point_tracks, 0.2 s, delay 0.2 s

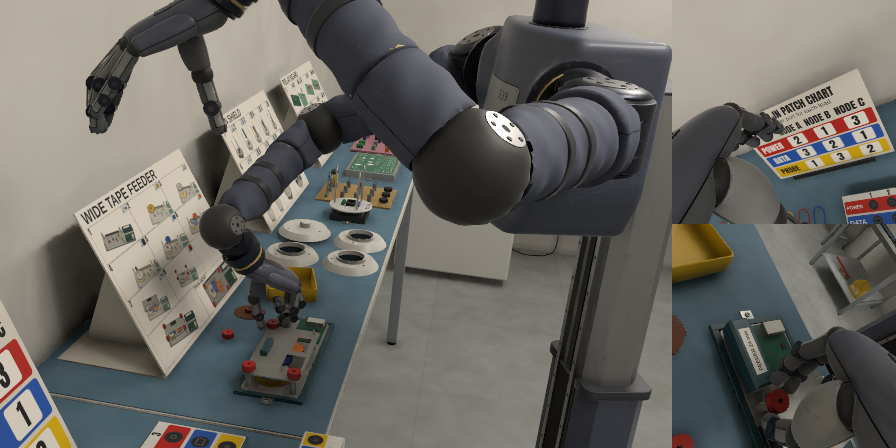R -111 170 1385, -7 94 35, 88 -11 47, 26, tips 15 27 124, 24 67 125, 7 68 125, -10 40 66, -22 39 59. L -182 -107 815, -7 93 35, 99 3 12, 96, tips 15 12 123, 21 -106 124, 4 -106 125, -13 -107 122, -28 -104 102. Base. Camera 699, 7 -93 -35
0: (274.9, 256.9, 1.343)
1: (260.0, 321.6, 1.374)
2: (283.8, 317.3, 1.395)
3: (0.015, 0.027, 0.124)
4: (0.024, 0.067, 0.125)
5: (0.007, 0.068, 0.125)
6: (-0.010, 0.040, 0.066)
7: (-0.022, 0.039, 0.059)
10: (159.4, 0.3, 0.773)
11: (216.4, 122.3, 0.822)
12: (102.6, 117.0, 0.808)
13: (0.015, 0.012, 0.123)
14: (0.021, -0.106, 0.124)
15: (0.004, -0.106, 0.125)
16: (-0.013, -0.107, 0.122)
17: (-0.028, -0.104, 0.102)
base: (0.000, 0.000, 0.000)

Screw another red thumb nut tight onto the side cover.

0: (275.3, 257.3, 1.343)
1: (262.6, 321.5, 1.376)
2: (281.9, 318.3, 1.393)
3: (0.015, 0.032, 0.124)
4: (0.024, 0.063, 0.125)
5: (0.007, 0.064, 0.125)
6: (-0.010, 0.040, 0.065)
7: (-0.021, 0.039, 0.059)
10: (159.5, 0.6, 0.773)
11: (216.3, 122.8, 0.822)
12: (102.4, 117.3, 0.807)
